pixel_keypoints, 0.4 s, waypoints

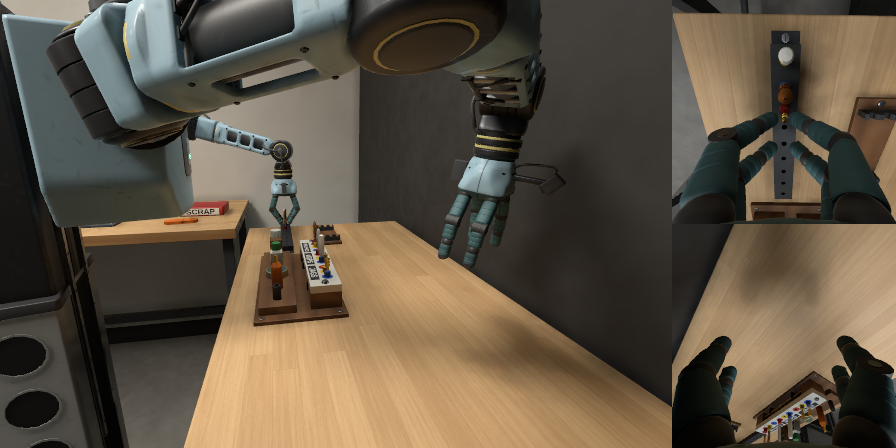R 212 32 511, -10 94 33, -64 19 -74, 110, tips 19 -63 131, 19 63 131, -19 63 131, -19 -63 131. L -169 -18 1093, 1 97 24, 98 -5 17, 11, tips 19 13 131, 19 -14 131, -19 -15 131, -19 14 131. Base. Camera 309, -1 -97 -25

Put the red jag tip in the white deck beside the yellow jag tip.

R654414499646516496620545502t500501500i500500500m500500500r500499500 L447440501451493501446493502t500493500i500506500m500509500r500491500 B500500500
